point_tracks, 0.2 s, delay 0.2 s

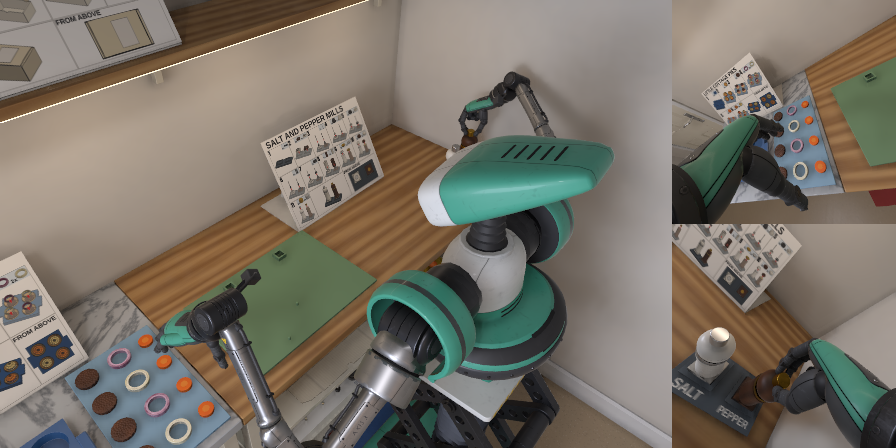R 460 -314 1669, 1 76 64, -85 -34 41, 17, tips 15 32 124, 24 63 125, 6 64 125, -10 40 64, -21 39 58. L -264 242 942, 0 76 66, 88 31 -36, 96, tips 15 12 123, 21 -106 124, 4 -106 125, -13 -107 122, -28 -104 102. Base. Camera 1037, 0 -76 -65
0: (476.9, 97.7, 1.592)
1: (475.7, 132.0, 1.662)
2: (465.3, 129.1, 1.677)
3: (0.015, 0.032, 0.124)
4: (0.024, 0.063, 0.125)
5: (0.006, 0.064, 0.125)
6: (-0.010, 0.040, 0.064)
7: (-0.021, 0.039, 0.058)
10: (184.8, 309.2, 0.863)
11: (221.6, 361.8, 0.921)
12: (174.2, 337.5, 0.962)
13: (0.015, 0.012, 0.123)
14: (0.021, -0.106, 0.124)
15: (0.004, -0.106, 0.125)
16: (-0.013, -0.107, 0.122)
17: (-0.028, -0.104, 0.102)
base: (0.000, 0.000, 0.000)

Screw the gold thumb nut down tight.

0: (477.2, 97.1, 1.592)
1: (472.9, 131.3, 1.662)
2: (468.6, 128.5, 1.677)
3: (0.017, 0.044, 0.120)
4: (0.022, 0.057, 0.124)
5: (0.006, 0.057, 0.123)
6: (-0.010, 0.040, 0.059)
7: (-0.020, 0.040, 0.055)
10: (184.7, 309.4, 0.863)
11: (221.5, 361.9, 0.921)
12: (174.0, 337.6, 0.962)
